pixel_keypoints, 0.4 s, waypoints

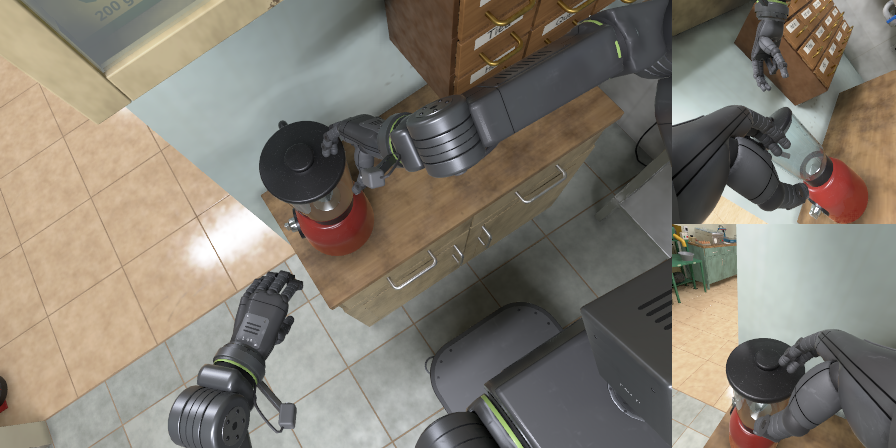R 11 -80 684, -26 49 83, -52 -79 31, 58, tips 13 4 104, 20 75 105, 5 75 106, -9 34 56, -18 33 50. L -64 115 693, 28 -9 96, -18 97 14, 40, tips 13 -13 104, 17 -66 105, 4 -66 105, -10 -66 102, -23 -68 92. Camera 1869, -19 -28 -94

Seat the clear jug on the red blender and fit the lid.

R542333487529450490501392489t500500500i500500500m500499499r500500499l500500499 L419653500451648501459585500t500500500i500500500m500500500r500500500
